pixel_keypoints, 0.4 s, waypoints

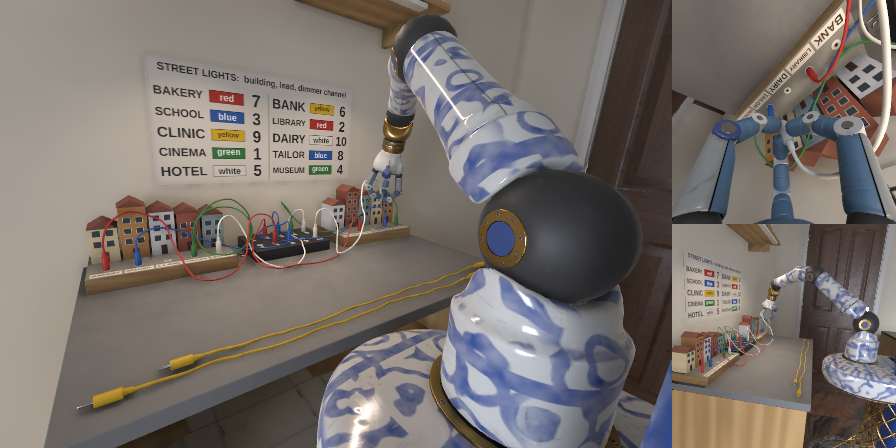R 136 -78 922, -12 83 54, -72 -45 53, 8, tips 0 -12 140, 12 4 132, -11 2 133. Base. Camera 279, 4 -97 -25

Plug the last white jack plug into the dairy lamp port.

R546432539538486541535481537t500505498i485494489m516496488 B500499500
